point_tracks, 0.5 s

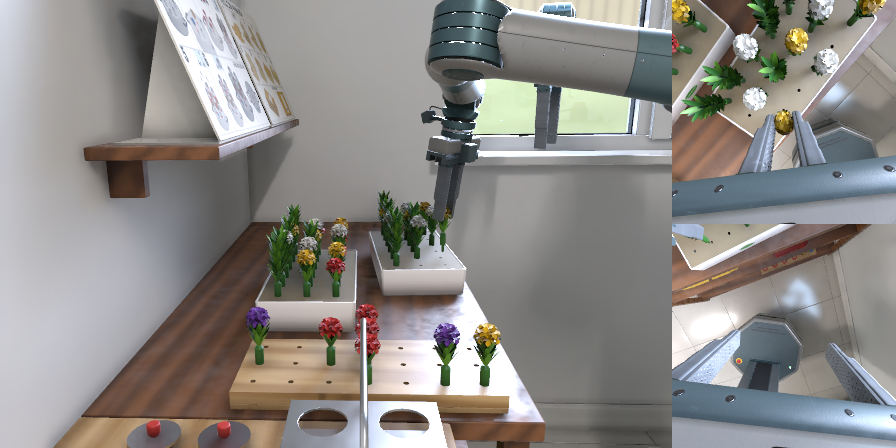R 478 -190 1226, 1 97 23, 50 -20 84, 128. L 232 -23 1160, -9 94 32, 70 -17 70, 26. Base. Camera 401, -1 -97 -23
0: (549.3, 85.3, 1.198)
1: (538.9, 142.2, 1.164)
2: (550.3, 137.3, 1.288)
10: (451.6, 157.8, 1.121)
11: (448.3, 210.8, 1.176)
12: (436.5, 214.1, 1.144)
base: (0.000, 0.000, 0.000)

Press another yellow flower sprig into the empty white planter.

0: (549.2, 85.3, 1.199)
1: (538.8, 142.2, 1.164)
2: (550.3, 137.3, 1.289)
10: (449.4, 162.4, 1.124)
11: (445.3, 215.2, 1.177)
12: (435.4, 218.2, 1.149)
